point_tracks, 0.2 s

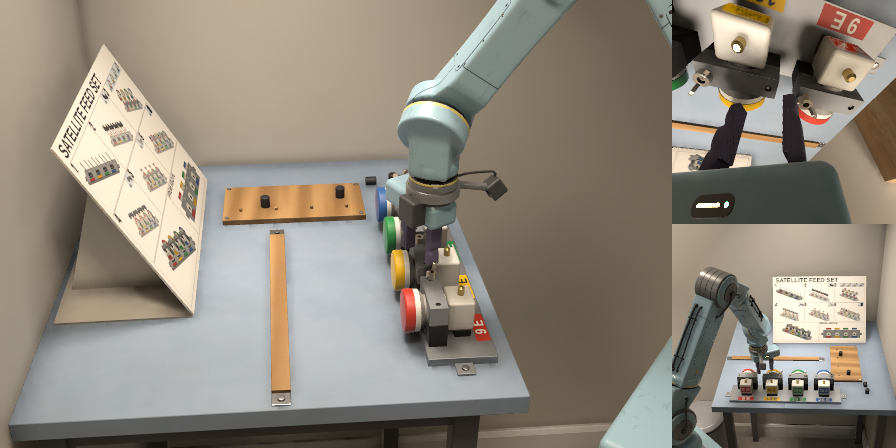R 125 40 1127, 1 87 50, 53 42 -74, 40. Base. Camera 692, -1 -87 -49
0: (432.8, 172.7, 1.068)
1: (414.7, 243.0, 1.150)
2: (442.3, 262.9, 1.105)
base: (0.000, 0.000, 0.000)

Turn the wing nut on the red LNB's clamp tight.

0: (442.8, 176.0, 1.061)
1: (423.1, 246.7, 1.142)
2: (452.8, 266.3, 1.099)
